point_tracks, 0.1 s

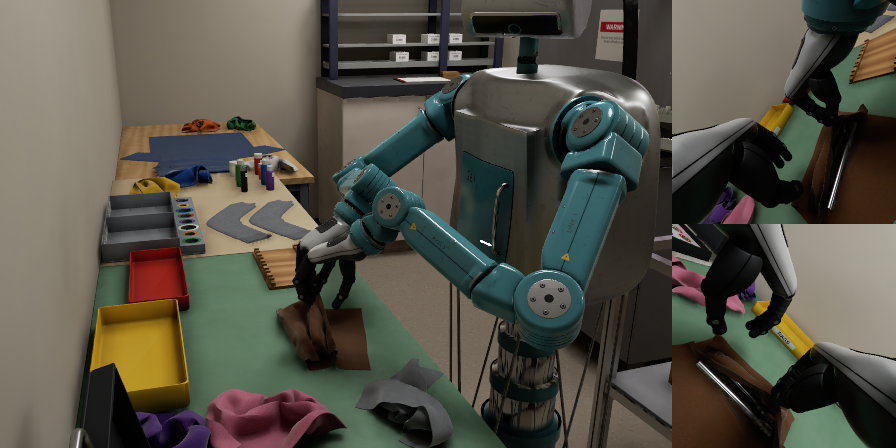R -40 120 1268, -10 96 27, -93 0 -37, 0, tips 14 43 125, 21 50 125, 5 47 126. L -21 132 1161, -13 93 34, 96 21 -18, 30, tips 15 -24 124, 21 -70 125, 4 -69 125. Base. Camera 589, 0 -95 -31
0: (320.3, 225.5, 1.236)
1: (319.1, 285.0, 1.272)
2: (309.3, 285.4, 1.264)
3: (0.014, 0.043, 0.125)
4: (0.021, 0.050, 0.125)
5: (0.005, 0.047, 0.126)
10: (331.9, 235.1, 1.121)
11: (336.6, 301.5, 1.156)
12: (309.3, 295.0, 1.165)
13: (0.015, -0.024, 0.124)
14: (0.021, -0.070, 0.125)
15: (0.004, -0.069, 0.125)
base: (0.000, 0.000, 0.000)

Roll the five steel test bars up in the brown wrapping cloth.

0: (321.0, 220.3, 1.233)
1: (316.9, 280.4, 1.267)
2: (307.1, 280.3, 1.259)
3: (0.017, 0.057, 0.120)
4: (0.020, 0.039, 0.122)
5: (0.005, 0.042, 0.123)
10: (331.6, 231.1, 1.116)
11: (336.3, 297.9, 1.152)
12: (308.8, 291.5, 1.161)
